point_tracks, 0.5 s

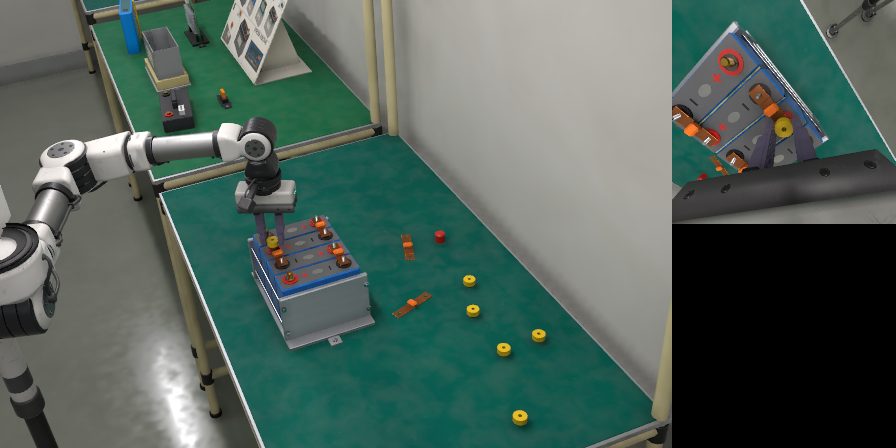R -127 27 1747, 8 82 57, -99 1 13, 24. Base. Camera 1160, -8 -82 -57
0: (263.8, 185.6, 1.679)
1: (282.1, 236.5, 1.744)
2: (260.6, 236.7, 1.750)
base: (0.000, 0.000, 0.000)

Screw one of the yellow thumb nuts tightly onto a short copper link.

0: (264.2, 186.0, 1.680)
1: (273.5, 239.6, 1.740)
2: (270.2, 234.5, 1.755)
